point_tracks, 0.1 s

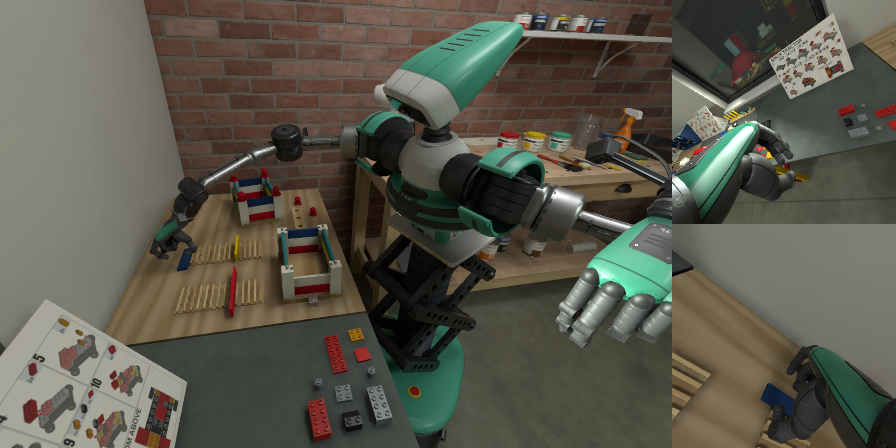R -468 99 930, 9 83 55, -98 17 -11, 29, tips 16 16 108, 16 77 109, 6 44 74, -10 41 66, -21 40 60. L 287 116 363, -4 86 52, 85 -25 47, 16, tips 15 -31 124, 24 -62 125, 6 -62 125, -10 -40 66, -22 -39 60. Base. Camera 1385, 3 -86 -52
0: (161.5, 222.8, 0.864)
1: (185.8, 255.0, 0.932)
2: (168.6, 258.0, 0.927)
3: (0.016, 0.016, 0.108)
4: (0.016, 0.077, 0.109)
5: (0.006, 0.044, 0.074)
6: (-0.010, 0.041, 0.066)
7: (-0.021, 0.040, 0.060)
10: (638.3, 237.2, 0.301)
11: (589.8, 317.4, 0.372)
12: (575.1, 329.6, 0.355)
13: (0.015, -0.031, 0.124)
14: (0.024, -0.062, 0.125)
15: (0.006, -0.062, 0.125)
16: (-0.010, -0.040, 0.066)
17: (-0.022, -0.039, 0.060)
base: (0.000, 0.000, 0.000)

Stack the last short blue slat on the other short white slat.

0: (161.5, 222.8, 0.864)
1: (185.4, 255.0, 0.932)
2: (169.0, 257.9, 0.927)
3: (0.016, 0.017, 0.107)
4: (0.016, 0.075, 0.108)
6: (-0.010, 0.040, 0.066)
7: (-0.021, 0.039, 0.060)
10: (638.3, 237.3, 0.301)
11: (589.8, 317.4, 0.372)
12: (575.1, 329.6, 0.355)
14: (0.024, -0.061, 0.125)
17: (-0.021, -0.039, 0.059)
